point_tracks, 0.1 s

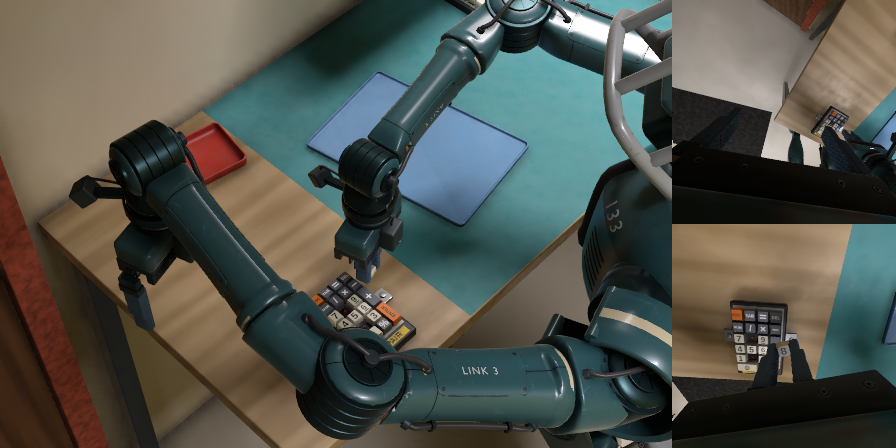R 45 61 1570, 2 63 78, 46 -70 55, 17. L -184 65 1276, 2 62 78, 48 -69 54, 110. Base. Camera 1340, -2 -62 -78
0: (367.4, 211.9, 1.477)
1: (361.2, 275.8, 1.560)
2: (373.1, 256.7, 1.581)
10: (159.0, 213.4, 1.182)
11: (204.7, 240.1, 1.311)
12: (141.0, 322.0, 1.241)
base: (0.000, 0.000, 0.000)

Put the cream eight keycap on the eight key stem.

0: (349.2, 233.9, 1.466)
1: (342.7, 294.7, 1.552)
2: (357.4, 280.2, 1.567)
10: (158.7, 213.6, 1.183)
11: (204.5, 240.2, 1.312)
12: (140.8, 322.2, 1.241)
